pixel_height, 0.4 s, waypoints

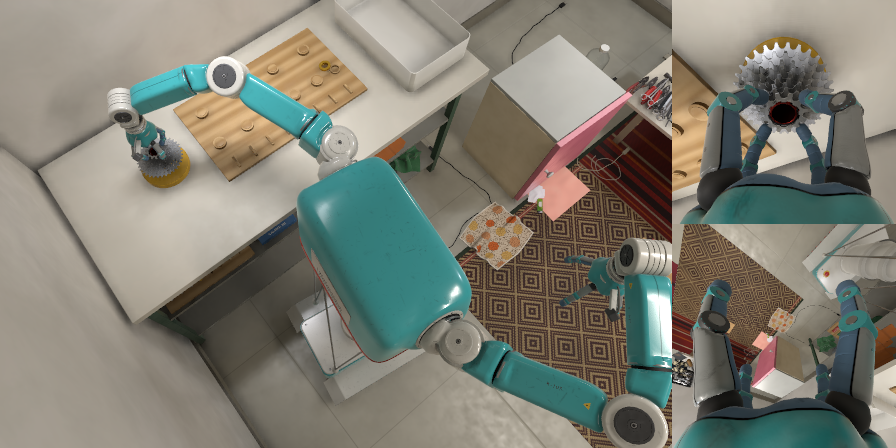R 552 1050 268, 0 100 0, -49 0 87, 126, tips 0 -73 123, 72 0 123, 0 72 123, -72 0 123. L -557 1218 728, 0 100 0, -61 0 -79, 47, tips 0 30 123, 31 0 123, 0 -30 123, -30 0 123. Base. Camera 1332, -1 93 37, 100 1 0

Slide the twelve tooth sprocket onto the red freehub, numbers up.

R589286282r500500500 L153149109500500500485t500497499i497500499m500504499r504500499 B500500500
